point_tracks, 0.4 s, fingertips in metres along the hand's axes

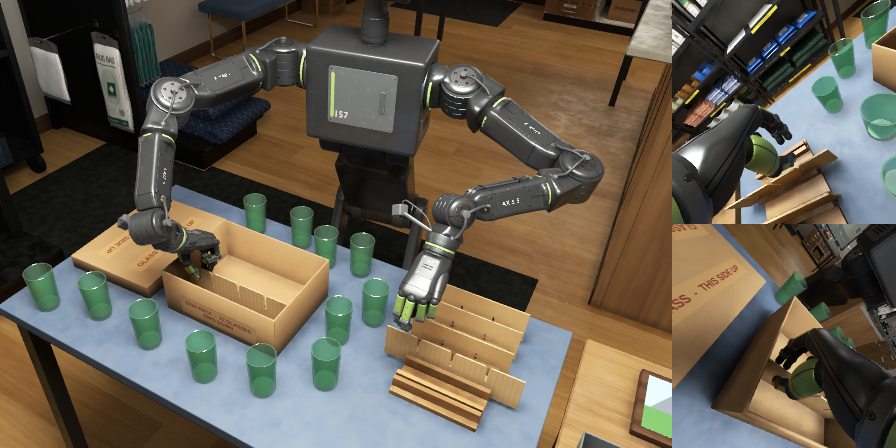R -303 104 1354, 11 81 57, 49 -54 68, 17, tips 15 31 125, 24 63 125, 6 63 125, -10 40 66, -22 39 59. L 141 180 1156, -7 83 56, 51 -45 73, 20, tips 15 -29 124, 23 -64 125, 6 -65 125, -10 -40 66, -21 -39 59. Base. Camera 981, 3 -80 -60
0: (188.0, 226.1, 1.285)
1: (195.8, 273.9, 1.342)
2: (206.2, 264.2, 1.367)
3 thumb: (0.015, 0.031, 0.125)
4 index: (0.024, 0.063, 0.125)
5 middle: (0.006, 0.063, 0.125)
6 ring: (-0.010, 0.040, 0.066)
7 little: (-0.022, 0.039, 0.059)
10: (416.9, 267.5, 1.089)
11: (412.0, 310.4, 1.171)
12: (403.3, 322.1, 1.141)
13 thumb: (0.015, -0.029, 0.124)
14 index: (0.023, -0.064, 0.125)
15 middle: (0.006, -0.065, 0.125)
16 ring: (-0.010, -0.040, 0.066)
17 little: (-0.021, -0.039, 0.059)
base: (0.000, 0.000, 0.000)

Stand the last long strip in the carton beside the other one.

0: (187.9, 226.2, 1.285)
1: (195.8, 274.0, 1.342)
2: (206.1, 264.3, 1.367)
7 little: (-0.021, 0.039, 0.059)
10: (478.5, 289.9, 1.059)
11: (469.6, 331.9, 1.141)
12: (462.4, 344.8, 1.112)
13 thumb: (0.015, -0.030, 0.124)
16 ring: (-0.010, -0.040, 0.065)
